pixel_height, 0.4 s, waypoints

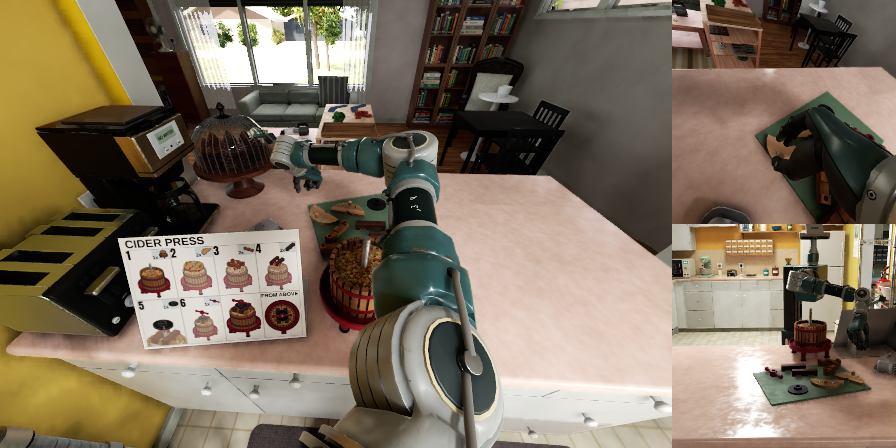R -118 436 684, -26 94 20, 70 5 71, 22, tips 15 28 124, 24 65 125, 6 65 125, -10 40 66, -21 39 60. Base. Head -61 41. Camera 591, 0 66 75, 100 0 0

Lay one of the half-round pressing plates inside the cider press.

R314207071474522471499t500501500i500499500m500500501r500500501l500500500 B500500500
